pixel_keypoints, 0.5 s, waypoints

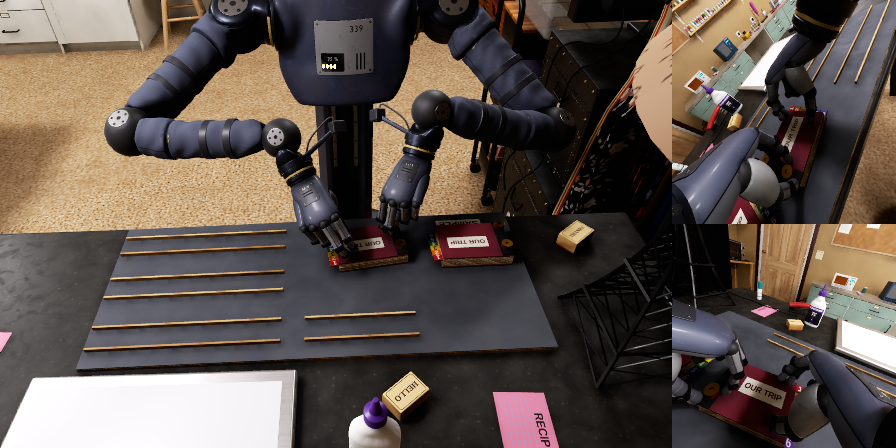R 20 28 973, 47 66 58, 15 59 -79, 47, tips 16 16 124, 23 78 125, 6 78 125, -10 40 66, -22 40 59. L 114 -3 1003, 4 74 67, 51 -59 62, 21, tips 17 -29 125, 24 -66 125, 6 -64 125, -10 -41 59, -22 -40 53. Base. Camera 1491, -4 -74 -68

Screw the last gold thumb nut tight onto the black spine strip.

R479461509507510510512545505t492496499i501500500m500500500r500500500l500500500 L560423499561490496553505502t498495500i499505500m500505501r500501507l500501506 B501500500
